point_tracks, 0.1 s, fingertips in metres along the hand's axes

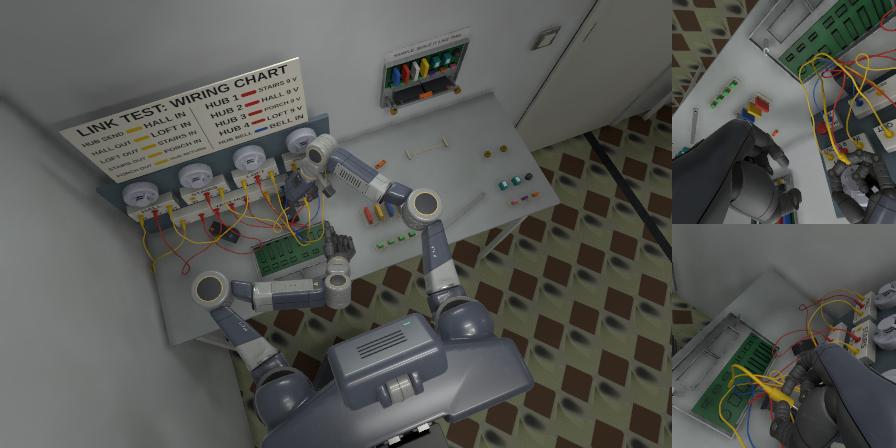R -93 -66 1293, 20 33 92, -91 41 5, 1, tips 17 34 106, 19 55 108, 6 45 63, -10 43 56, -22 42 51. L -18 12 1210, -19 -92 35, -28 -29 -91, 16, tips 15 -25 124, 15 -69 125, 6 -43 74, -10 -40 66, -22 -39 60. Base. Camera 1474, -3 -36 -93
0: (293.4, 185.3, 1.183)
1: (308.0, 200.1, 1.293)
2: (301.9, 202.9, 1.294)
3 thumb: (0.017, 0.034, 0.106)
4 index: (0.019, 0.055, 0.108)
5 middle: (0.006, 0.045, 0.063)
6 ring: (-0.010, 0.043, 0.056)
7 little: (-0.022, 0.042, 0.051)
10: (336.8, 266.9, 1.168)
11: (327.0, 225.4, 1.194)
12: (330.6, 229.0, 1.227)
13 thumb: (0.015, -0.025, 0.124)
14 index: (0.015, -0.069, 0.125)
15 middle: (0.006, -0.043, 0.074)
16 ring: (-0.010, -0.040, 0.066)
17 little: (-0.022, -0.039, 0.060)
base: (0.000, 0.000, 0.000)

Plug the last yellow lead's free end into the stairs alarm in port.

0: (293.5, 185.3, 1.183)
1: (307.9, 200.1, 1.293)
2: (302.0, 202.8, 1.294)
3 thumb: (0.018, 0.039, 0.104)
4 index: (0.020, 0.049, 0.105)
5 middle: (0.007, 0.044, 0.063)
6 ring: (-0.010, 0.044, 0.055)
7 little: (-0.021, 0.041, 0.052)
10: (336.5, 266.3, 1.171)
11: (326.5, 224.9, 1.196)
12: (330.1, 228.4, 1.229)
13 thumb: (0.015, -0.025, 0.125)
17 little: (-0.021, -0.039, 0.060)
